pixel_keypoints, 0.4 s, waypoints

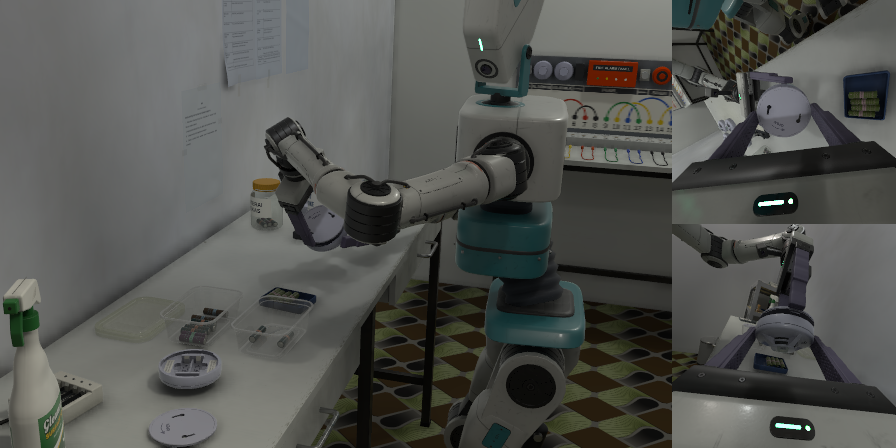R -23 18 1687, -58 9 -81, -78 -35 52, 102. L -33 -7 1654, 24 60 77, -44 77 -46, 98. Base. Camera 648, 2 -95 -30

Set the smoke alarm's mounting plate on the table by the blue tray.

R519503500509525501469497498 L454399466458487468483429467 B500500500
